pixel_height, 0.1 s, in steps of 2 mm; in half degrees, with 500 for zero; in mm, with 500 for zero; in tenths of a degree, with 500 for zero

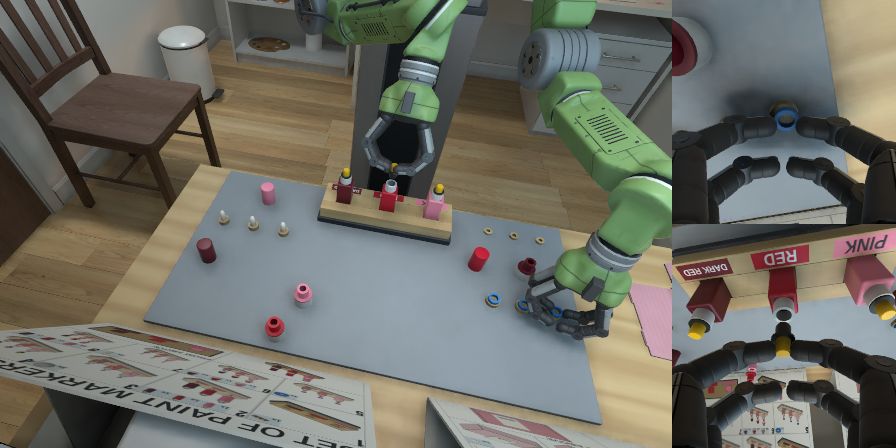R 115 439 498, -17 86 -47, 95 0 -33, 9, tips 19 -13 130, 18 12 130, -18 9 129, -18 -10 129. L 381 566 294, -9 99 -14, 85 0 -52, 13, tips 19 16 130, 18 -13 130, -18 -10 129, -18 10 129. Base. Camera 1326, 3 76 65, 100 -4 0

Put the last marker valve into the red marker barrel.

R391173443500500500491t500502499i500498498m500501500r500499500 L552320380500500500487t500498499i500504498m500500500r500500500 B500500500
